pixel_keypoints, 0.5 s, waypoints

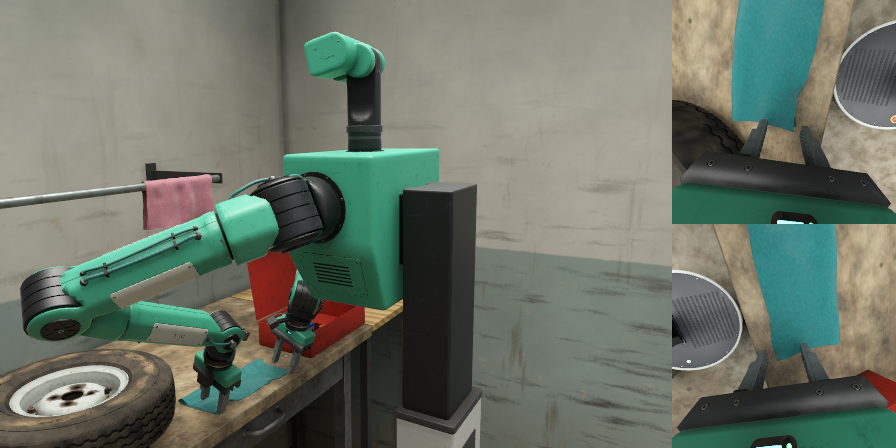R -143 381 1433, -30 91 27, -77 -40 49, 48. L -290 418 1239, -20 88 44, 78 41 -48, 48. Base. Camera 656, -2 -98 -17

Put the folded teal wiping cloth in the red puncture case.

R460623490 L383673489
